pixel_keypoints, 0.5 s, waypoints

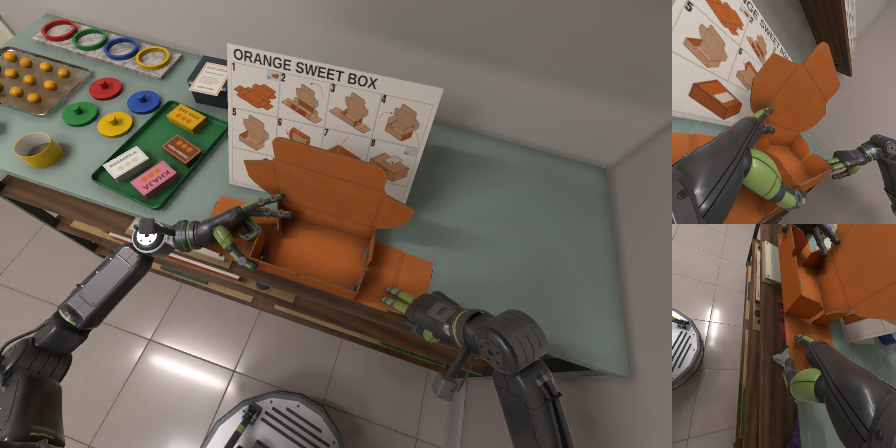R 166 215 614, 8 59 80, -63 -59 50, 54, tips 24 75 101, 24 140 102, 0 149 106, -10 37 59, -21 38 54. L -142 38 630, 86 50 -7, -50 83 -24, 96, tips 16 3 124, 27 -143 97, 2 -124 127, -10 -37 59, -21 -38 54. Base. Camera 1510, 6 -46 -89

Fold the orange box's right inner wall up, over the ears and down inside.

R607714458596746492571686477t500500501i503506492m513508490r500500500l500500500 L381485519414565513446494523t499499500i500500500m484502499r500500500l501500500 B500500500
